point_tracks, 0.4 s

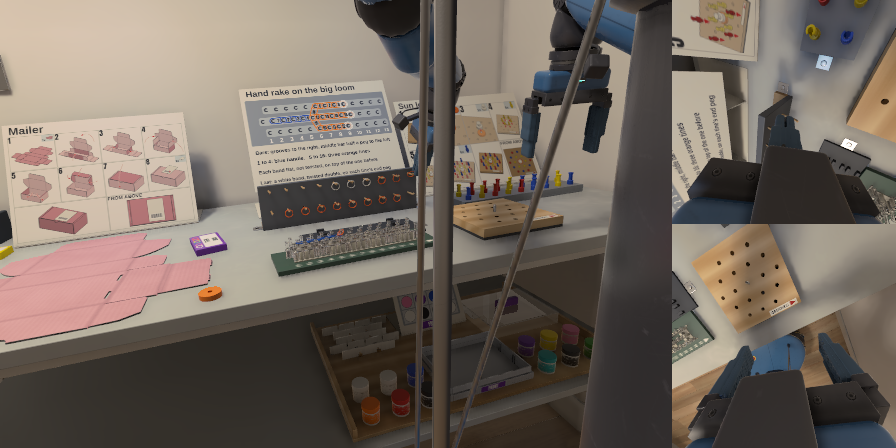R 380 -131 639, 8 91 42, 100 -7 -4, 94. L 201 -131 903, -9 76 64, 25 64 -73, 1. Base. Camera 250, -8 -96 -28
0: (570.8, 70.2, 0.589)
1: (524.3, 148.8, 0.641)
2: (592.8, 143.2, 0.637)
10: (431.4, 121.6, 0.826)
11: (420.4, 170.7, 0.895)
12: (416.8, 166.0, 0.910)
base: (0.000, 0.000, 0.000)

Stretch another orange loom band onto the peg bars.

0: (571.2, 69.9, 0.588)
1: (524.5, 148.6, 0.641)
2: (593.1, 143.1, 0.636)
10: (431.9, 120.0, 0.811)
11: (422.6, 172.3, 0.870)
12: (419.7, 167.2, 0.891)
